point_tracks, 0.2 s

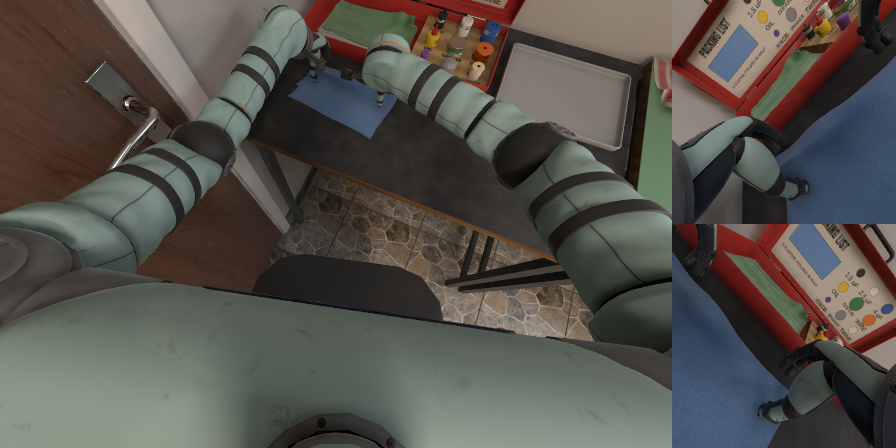R 124 -333 654, 4 25 97, 41 -89 21, 50, tips 13 8 105, 18 71 105, 3 70 106. L -42 -409 680, 4 23 97, -41 89 -20, 50, tips 13 -8 105, 18 -71 106, 3 -71 105. Base. Head 8 66. Camera 548, -2 -30 -95
0: (392.3, 49.1, 0.538)
1: (378.7, 102.7, 0.647)
2: (388.9, 81.0, 0.662)
3: (0.013, 0.008, 0.105)
4: (0.018, 0.071, 0.105)
5: (0.003, 0.070, 0.106)
10: (313.2, 22.6, 0.563)
11: (313.2, 78.1, 0.673)
12: (324.5, 57.5, 0.687)
13: (0.013, -0.008, 0.105)
14: (0.018, -0.071, 0.106)
15: (0.003, -0.071, 0.105)
base: (0.000, 0.000, 0.000)
head: (0.140, 1.152)

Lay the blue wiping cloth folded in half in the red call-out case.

0: (392.8, 48.2, 0.539)
1: (379.1, 101.9, 0.647)
2: (389.4, 80.1, 0.662)
3: (0.013, 0.007, 0.105)
4: (0.017, 0.071, 0.105)
5: (0.003, 0.071, 0.105)
10: (313.8, 21.6, 0.564)
11: (313.7, 77.2, 0.674)
12: (325.0, 56.6, 0.687)
13: (0.013, -0.007, 0.105)
14: (0.017, -0.072, 0.105)
15: (0.003, -0.071, 0.106)
